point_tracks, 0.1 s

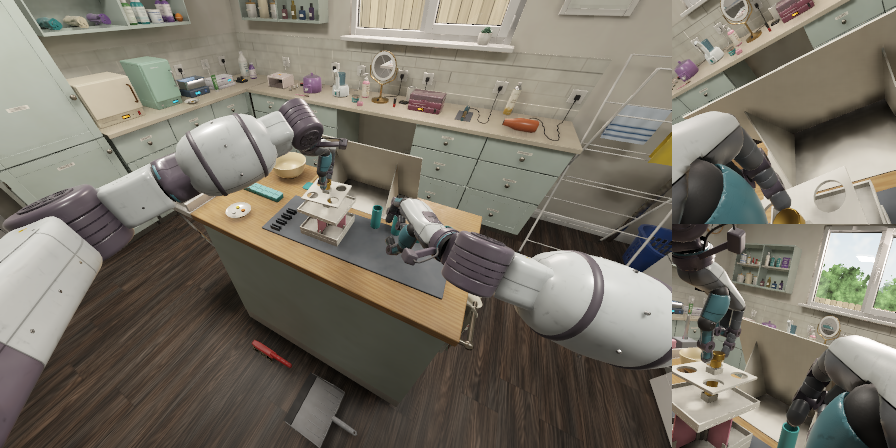R 132 18 621, -36 31 88, 8 -93 36, 20, tips 24 30 133, 25 86 135, 9 55 93. L -32 -141 785, 2 71 70, -20 69 -70, 16, tips 19 -33 153, 25 -85 155, 9 -55 87. Base. Head 0 43. Camera 648, 0 -73 -68
0: (418.5, 213.9, 0.515)
1: (387.2, 237.8, 0.613)
2: (387.3, 222.7, 0.628)
3: (0.024, 0.030, 0.133)
4: (0.025, 0.086, 0.135)
5: (0.009, 0.055, 0.093)
10: (323.0, 143.5, 0.701)
11: (323.6, 182.1, 0.772)
12: (326.2, 175.7, 0.797)
13: (0.019, -0.033, 0.153)
14: (0.025, -0.085, 0.155)
15: (0.009, -0.055, 0.087)
base: (0.000, 0.000, 0.000)
head: (0.003, 0.750)

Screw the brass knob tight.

0: (418.4, 214.0, 0.515)
1: (387.1, 237.8, 0.614)
2: (387.2, 222.7, 0.628)
3: (0.024, 0.029, 0.133)
10: (323.1, 143.5, 0.701)
11: (324.2, 180.6, 0.778)
12: (325.7, 177.1, 0.792)
13: (0.022, -0.044, 0.151)
14: (0.024, -0.073, 0.153)
